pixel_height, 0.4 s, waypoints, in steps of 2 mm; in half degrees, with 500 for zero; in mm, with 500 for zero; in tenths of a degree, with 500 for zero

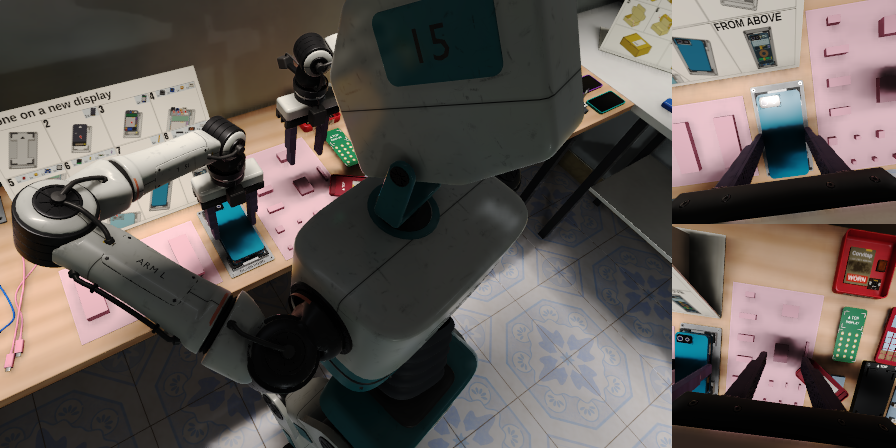R 14 739 726, 0 100 0, 85 0 53, 62. L -130 801 552, 0 100 0, 85 0 53, 73. Base. Camera 1665, 10 81 58, 99 -12 0

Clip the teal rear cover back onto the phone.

R304152463 L233226428500500500489 B500500500
